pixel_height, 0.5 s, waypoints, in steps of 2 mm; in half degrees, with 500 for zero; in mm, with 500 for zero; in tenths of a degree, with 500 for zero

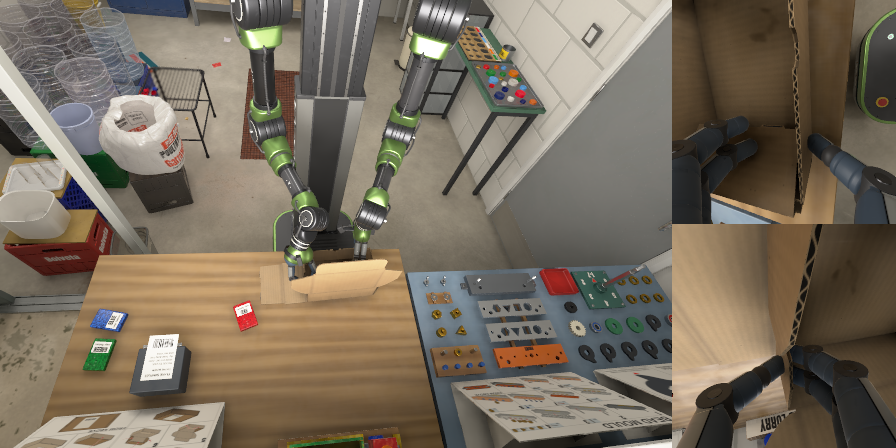R 23 1004 435, 27 84 -46, 95 -18 24, 0, tips 0 -6 144, 12 7 146, -12 7 146. L 193 999 548, -3 94 -34, 3 34 94, 50, tips 0 30 145, 12 -41 147, -12 -33 147. Base. Camera 1853, 10 82 56, 99 -12 0

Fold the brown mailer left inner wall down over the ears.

R305283422499499500500t500526484i500473483m500476486 L357255422502498495473t500486497i500513499m500516497 B500500500
